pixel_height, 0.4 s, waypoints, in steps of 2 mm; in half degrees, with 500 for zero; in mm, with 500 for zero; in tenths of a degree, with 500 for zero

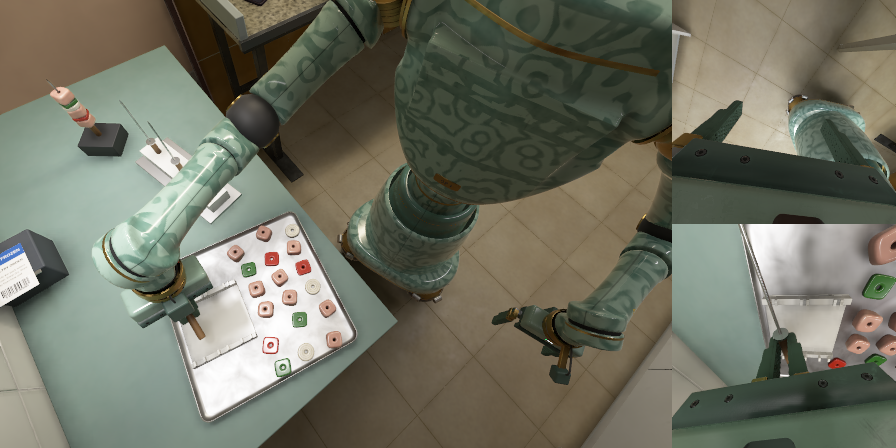R -235 587 84, -4 97 -22, 79 16 60, 11. L 458 740 62, 0 100 0, -84 0 54, 110. Base. Camera 1413, 4 91 41, 100 -5 0

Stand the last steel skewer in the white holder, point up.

R191275419516470540489 L521334337 B500500500
